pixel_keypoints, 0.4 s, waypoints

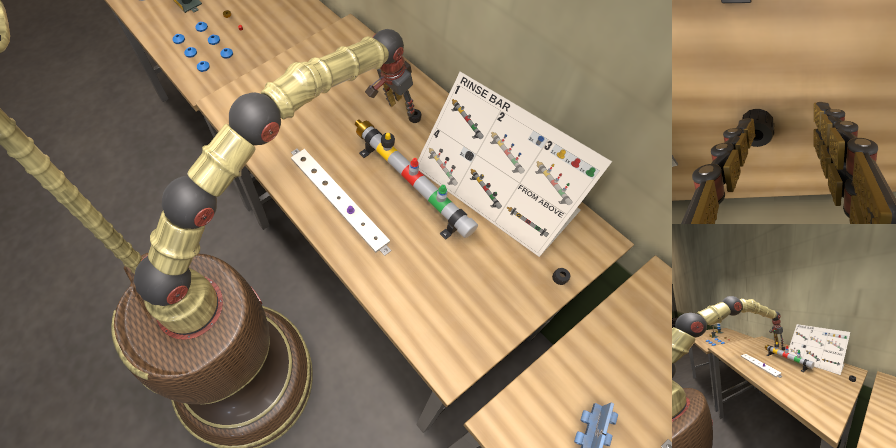R 199 -358 1501, 26 30 92, -62 -67 40, 55. Base. Camera 1208, -7 -48 -87

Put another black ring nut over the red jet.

R566297494585333494568313494 B501499500
